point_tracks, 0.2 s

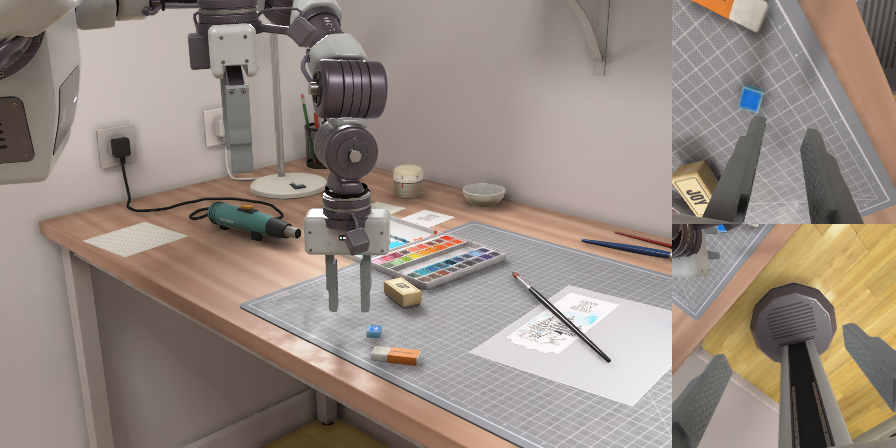R -110 -84 946, 3 95 32, 18 31 -93, 104. L 19 117 1155, 3 95 32, -99 -1 11, 32. Camera 511, -3 -95 -32
0: (229.5, 39.4, 0.908)
1: (233.5, 136.5, 1.004)
2: (241.3, 161.1, 0.888)
10: (346.5, 225.8, 1.116)
11: (329.9, 308.2, 1.158)
12: (367.7, 308.9, 1.152)

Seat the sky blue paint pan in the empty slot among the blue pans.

0: (229.2, 39.4, 0.908)
1: (233.4, 136.4, 1.004)
2: (241.2, 161.1, 0.888)
10: (351.0, 232.1, 1.115)
11: (334.5, 314.4, 1.157)
12: (372.4, 315.1, 1.151)
